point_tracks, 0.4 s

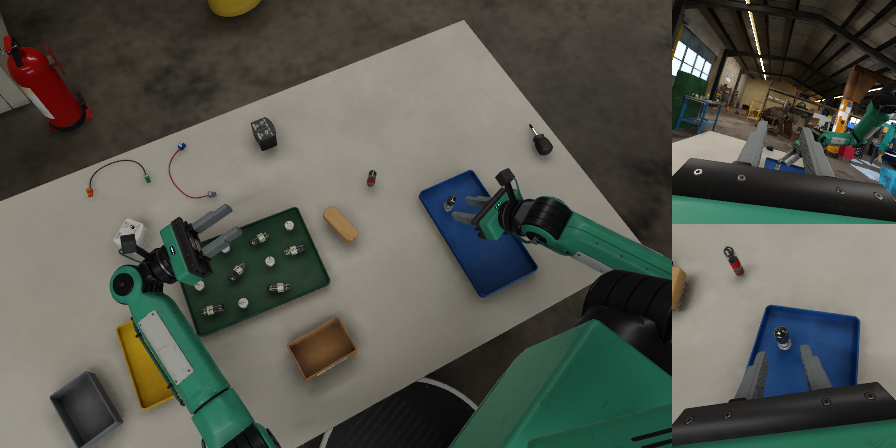R 287 -34 1122, -52 -13 84, 68 -67 31, 40. L -189 -4 887, 83 -55 -12, 44 77 -47, 41. Camera 1067, 3 -39 -92
0: (507.1, 214.1, 1.020)
1: (455.5, 216.7, 1.112)
2: (471.7, 198.8, 1.131)
10: (174.4, 257.6, 0.902)
11: (233.9, 234.2, 0.873)
12: (222.2, 207.9, 0.901)

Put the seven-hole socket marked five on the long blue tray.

0: (528.5, 214.7, 0.970)
1: (472.6, 217.2, 1.062)
2: (489.3, 198.5, 1.080)
10: (174.3, 257.9, 0.901)
11: (233.8, 234.5, 0.872)
12: (222.1, 208.2, 0.900)
